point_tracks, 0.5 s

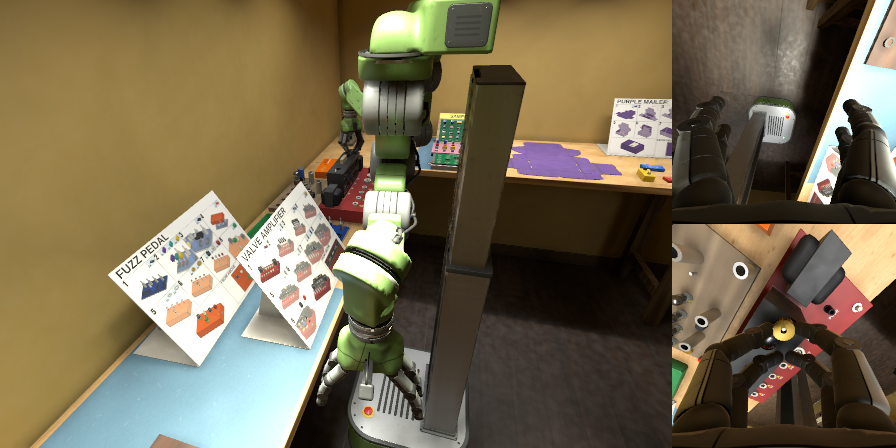R 72 -329 1579, 6 87 48, 93 -22 28, 19, tips 18 -17 146, 18 18 146, -18 8 143, -18 -9 143. L 54 269 555, 4 86 51, -98 -6 17, 126, tips 18 74 147, 18 -74 147, -18 -74 147, -18 74 147. Base. Camera 722, -4 -86 -51
0: (349.9, 122.8, 1.521)
1: (347.0, 150.5, 1.573)
2: (355.0, 149.1, 1.584)
3: (0.018, -0.017, 0.146)
4: (0.018, 0.018, 0.146)
5: (-0.018, 0.008, 0.143)
6: (-0.018, -0.009, 0.143)
10: (369.7, 341.1, 0.493)
11: (323.8, 386.8, 0.567)
12: (416.4, 399.7, 0.542)
13: (0.018, 0.074, 0.147)
14: (0.018, -0.074, 0.147)
15: (-0.018, -0.074, 0.147)
16: (-0.018, 0.074, 0.147)
base: (0.000, 0.000, 0.000)

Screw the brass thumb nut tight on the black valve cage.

0: (346.4, 122.6, 1.523)
1: (344.6, 149.0, 1.590)
2: (348.3, 150.1, 1.576)
3: (0.018, 0.006, 0.135)
4: (0.018, -0.017, 0.128)
5: (-0.018, -0.014, 0.131)
6: (-0.018, 0.014, 0.130)
10: (369.5, 341.2, 0.493)
11: (323.7, 386.8, 0.567)
12: (416.2, 399.7, 0.542)
